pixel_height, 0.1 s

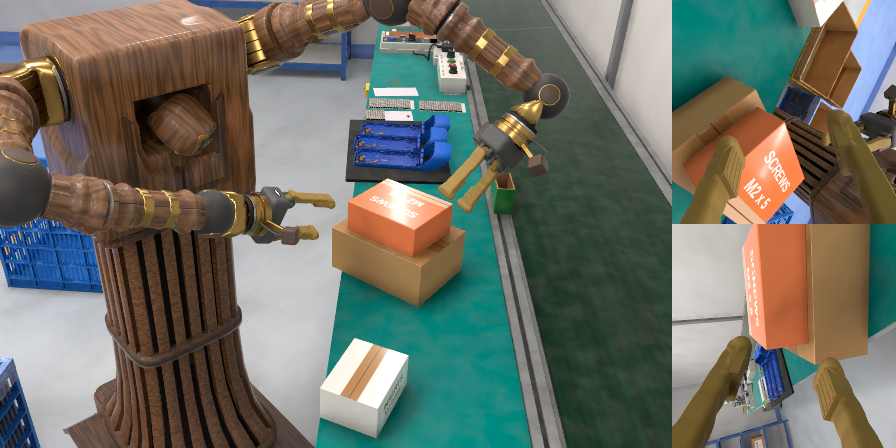R -29 612 1021, 75 35 56, -41 91 -2, 52. L 208 557 1001, -63 73 -25, -51 -64 -58, 68. Camera 772, 0 52 85, 100 -1 0

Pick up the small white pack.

R315238157506504522509 L451193224486500512503
